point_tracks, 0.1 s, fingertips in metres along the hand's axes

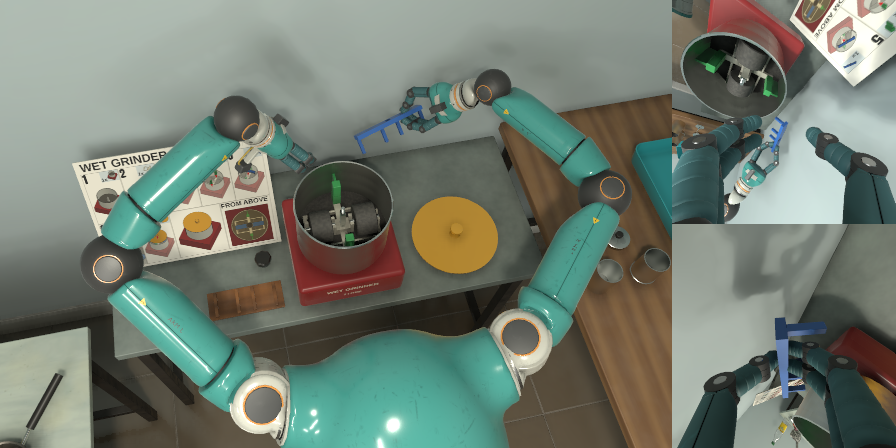R 164 -251 1409, -63 9 77, 43 87 25, 3, tips 0 -12 145, 12 9 146, -12 9 146. L -83 -146 1197, 32 9 94, -66 -70 29, 48, tips 0 33 146, 12 -32 146, -12 -32 146. Base. Camera 1402, 1 -46 -89
0: (447.4, 100.4, 1.317)
1: (404.8, 108.5, 1.406)
2: (408.9, 117.8, 1.412)
3 thumb: (0.000, -0.012, 0.145)
4 index: (0.012, 0.009, 0.146)
5 middle: (-0.012, 0.009, 0.146)
10: (266.2, 134.0, 1.083)
11: (281.2, 136.5, 1.206)
12: (303.5, 159.6, 1.187)
13 thumb: (0.000, 0.033, 0.146)
14 index: (0.012, -0.032, 0.146)
15 middle: (-0.012, -0.032, 0.146)
base: (0.000, 0.000, 0.000)

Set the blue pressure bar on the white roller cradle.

0: (450.6, 94.6, 1.285)
1: (404.8, 100.5, 1.369)
2: (408.5, 108.3, 1.377)
3 thumb: (0.000, 0.020, 0.125)
4 index: (0.012, -0.015, 0.133)
5 middle: (-0.012, -0.016, 0.132)
10: (279.8, 119.9, 1.073)
11: (296.6, 127.8, 1.195)
12: (320.7, 147.9, 1.170)
15 middle: (-0.012, -0.032, 0.147)
